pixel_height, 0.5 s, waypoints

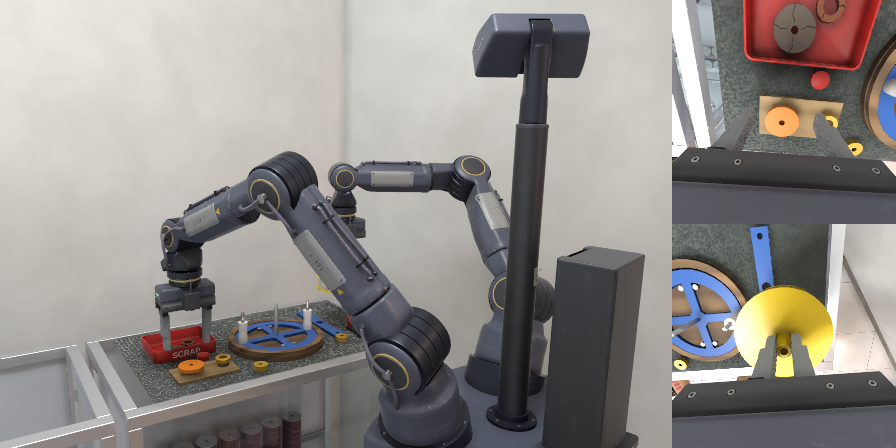R 19 355 1371, 0 100 0, 84 0 54, 16. L -302 448 1116, 0 100 0, 84 0 54, 72. Base. Camera 516, 0 18 98, 100 -1 0

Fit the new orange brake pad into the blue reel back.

R340266162500500500484 L189343067500500500500 B500500500
